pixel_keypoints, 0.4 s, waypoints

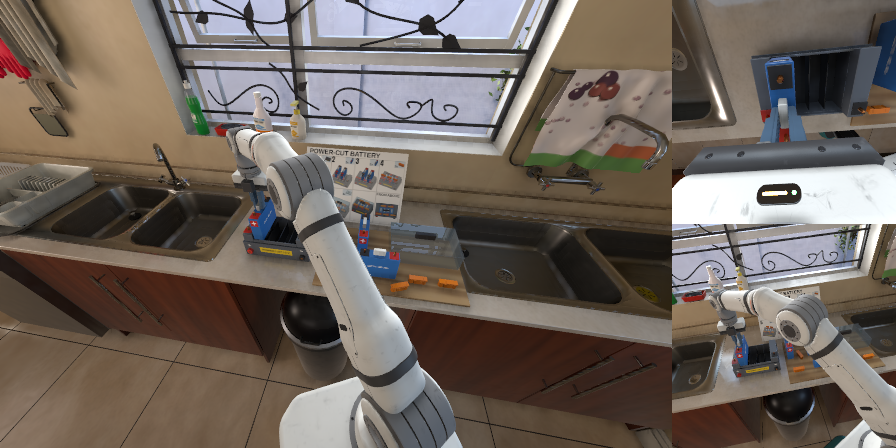R -264 -68 811, 0 75 66, 99 11 -13, 12. Base. Camera 673, 0 -75 -66

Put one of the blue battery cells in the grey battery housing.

R418441537423484532428484534 B500500500
